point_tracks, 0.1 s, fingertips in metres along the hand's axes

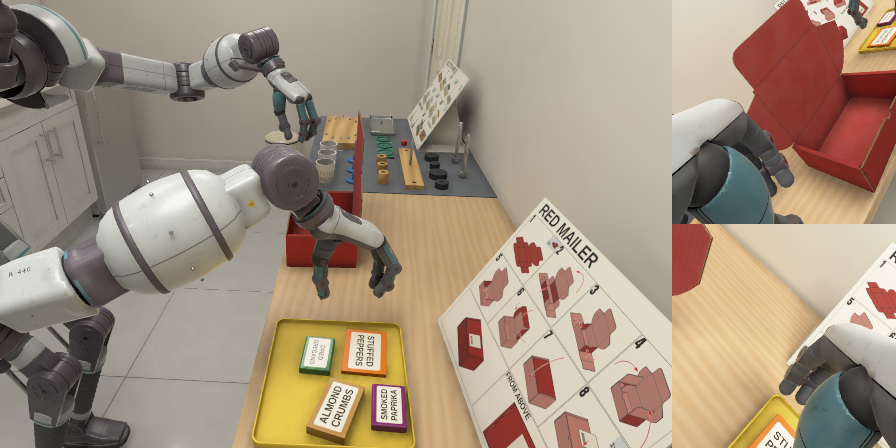R 25 107 843, -4 88 47, 97 -9 24, 73, tips 21 11 153, 30 105 155, 6 105 154. L -107 -240 1299, 6 91 42, -82 -19 54, 30, tips 21 -33 153, 29 -83 155, 6 -83 155. Base. Camera 1460, 3 -88 -47
0: (353.2, 223.6, 0.787)
1: (323.3, 288.0, 0.832)
2: (375.0, 281.3, 0.855)
3 thumb: (0.021, 0.011, 0.153)
4 index: (0.030, 0.105, 0.155)
5 middle: (0.006, 0.105, 0.154)
10: (290.3, 87.1, 1.249)
11: (287.7, 132.2, 1.313)
12: (302.1, 133.9, 1.286)
13 thumb: (0.021, -0.033, 0.153)
14 index: (0.029, -0.083, 0.155)
15 middle: (0.006, -0.083, 0.155)
base: (0.000, 0.000, 0.000)

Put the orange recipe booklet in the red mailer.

0: (369.8, 236.9, 0.764)
1: (337.5, 299.1, 0.817)
2: (393.3, 299.8, 0.820)
3 thumb: (0.021, 0.010, 0.153)
4 index: (0.029, 0.105, 0.155)
10: (291.1, 87.8, 1.250)
11: (288.2, 132.9, 1.314)
12: (302.6, 134.7, 1.287)
13 thumb: (0.021, -0.032, 0.153)
